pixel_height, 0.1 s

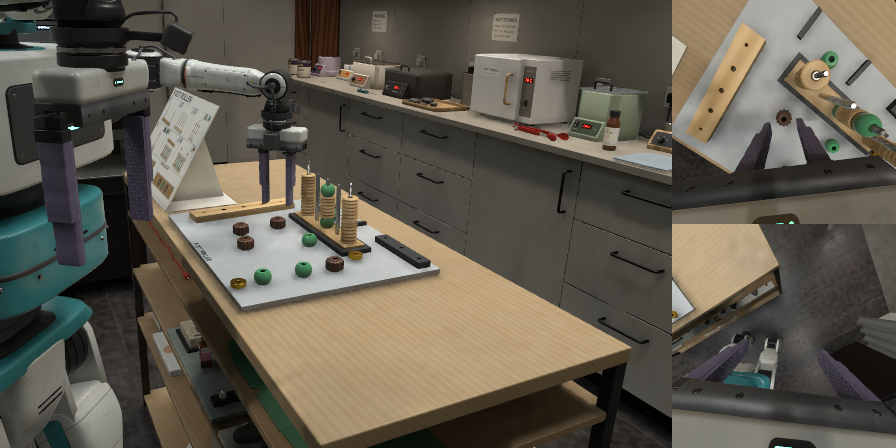R -231 219 607, 0 100 0, -18 0 -98, 128. L -124 407 1360, 0 100 0, 97 0 -26, 46. Base. Camera 493, 1 32 95, 100 -3 0

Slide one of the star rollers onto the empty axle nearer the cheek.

R108228274 L277206064 B500500500
